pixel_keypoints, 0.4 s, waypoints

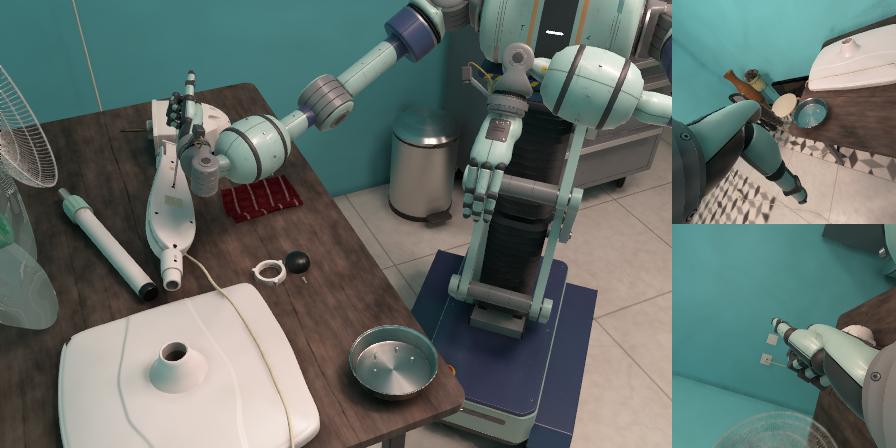R -357 -256 1410, -84 -53 13, 43 -50 75, 0, tips 68 94 80, 22 39 60, 5 37 58, -12 34 51. L 243 -54 1203, 0 77 64, 37 -59 71, 96, tips 15 12 123, 21 -106 124, 4 -106 125, -13 -107 122. Camera 982, 0 -77 -64

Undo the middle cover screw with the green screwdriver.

R369354501317311501323306501t495503500i500505497m500506495r499505496 L650362500
